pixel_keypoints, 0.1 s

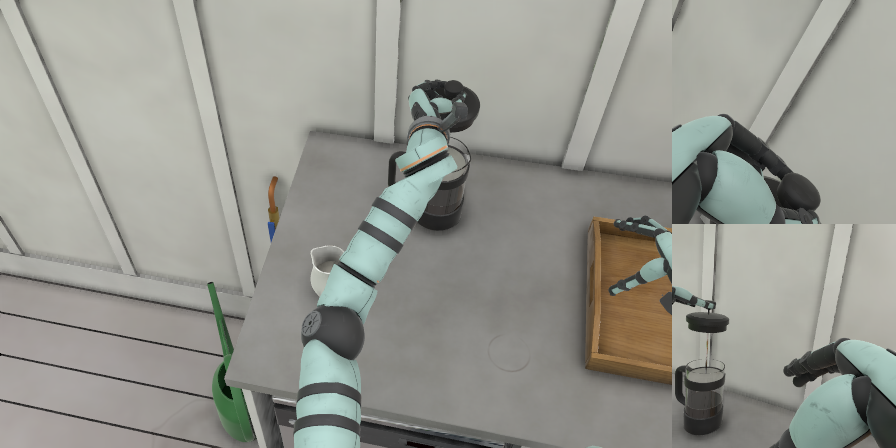R 404 47 1033, -58 13 80, 22 -92 31, 81, tips 13 -10 103, 18 89 104, 3 90 105. L 192 -225 1212, 70 -41 58, 70 56 -45, 16, tips 12 -18 105, 12 -56 105, 6 -37 55. Camera 1160, -3 -61 -79

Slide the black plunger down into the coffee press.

R858534500t500500500i500500500 L565353521615322522605314516t501492498i501507498m500500500
